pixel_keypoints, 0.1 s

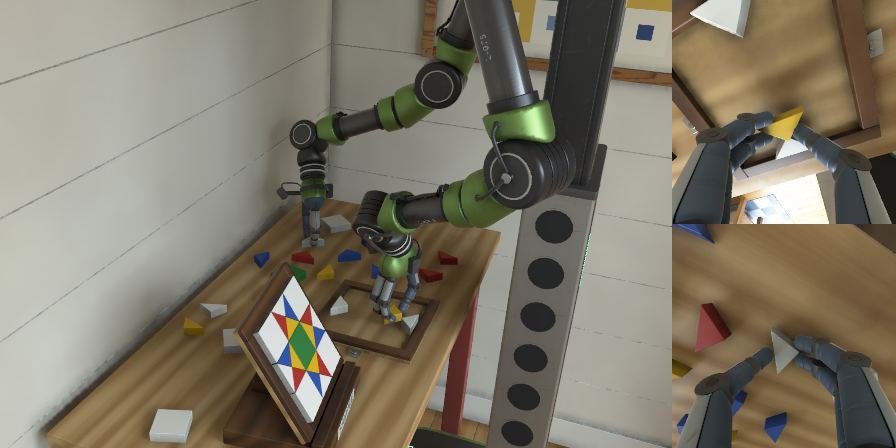R -56 29 1778, -2 90 44, -17 -44 88, 23, tips 0 -20 145, 12 20 147, -12 20 147. L 119 171 1471, -4 90 43, 77 -24 58, 20, tips 0 18 145, 12 -20 147, -12 -19 146. Base. Camera 846, 3 -89 -45

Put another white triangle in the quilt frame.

R476450501477522503475513499t500505500i500494500m500494500 L564553502563629499554635505t500495498i500505499m500503499
